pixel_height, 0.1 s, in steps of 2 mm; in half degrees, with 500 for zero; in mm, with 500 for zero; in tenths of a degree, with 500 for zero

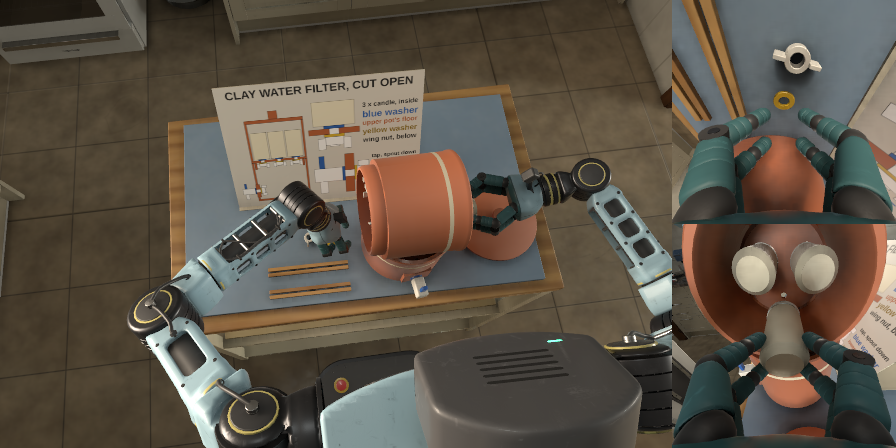R 252 915 340, -95 26 -16, -14 11 98, 35, tips 19 -25 130, 19 26 131, -19 24 130, -19 -23 130. L 1 1068 336, 30 95 4, -11 0 99, 28, tips 19 22 131, 19 -22 131, -19 -22 131, -19 21 131. Base. Camera 1941, 0 95 32, 100 0 0

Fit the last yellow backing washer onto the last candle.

R456209514501501502485t499523492i502465483m502466484r502533484 L337237427500500499501t500500500i500500500m500500500r500500500 B500500500
